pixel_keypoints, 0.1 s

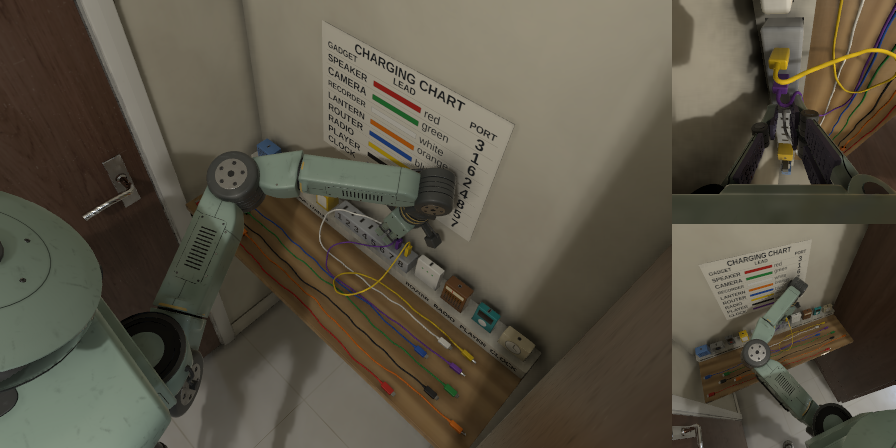R 120 16 1080, -23 30 93, -73 58 -37, 15. Base. Camera 960, 1 -62 -79

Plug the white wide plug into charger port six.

R570489514555508510547519513
